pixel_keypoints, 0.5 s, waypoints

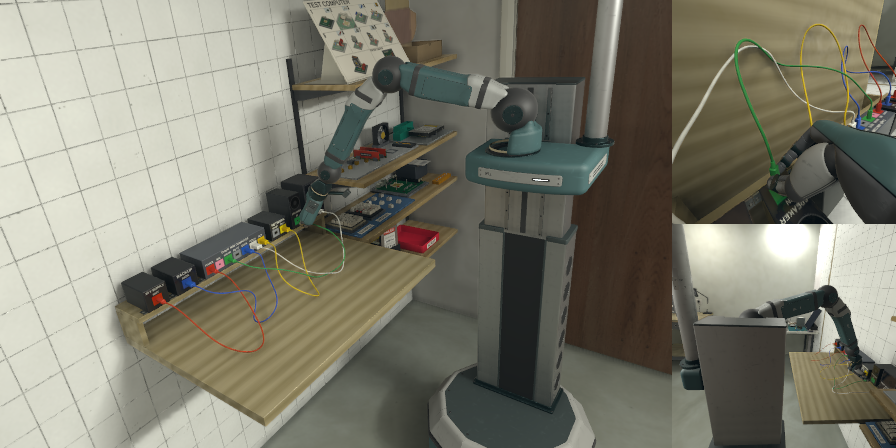R -103 -8 1677, -22 27 94, -44 83 -34, 1, tips 16 34 125, 16 55 125, 7 45 64. Base. Camera 1589, -11 -91 -40

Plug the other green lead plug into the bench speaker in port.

R471478501467493500466497502t502507498i501493498m500500500 B500500500
